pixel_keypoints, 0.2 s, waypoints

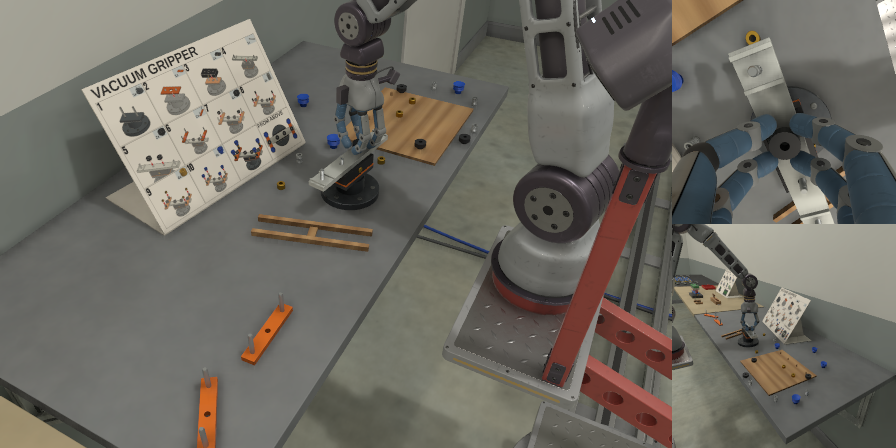R 47 -167 1182, 0 76 65, 59 53 -62, 10, tips 18 -13 147, 18 13 147, -18 13 147, -18 -13 146. Base. Camera 750, 0 -76 -65

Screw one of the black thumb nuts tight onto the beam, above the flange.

R523296500518372497524380502t500505500i500495500m500495500r500504500 B500500500
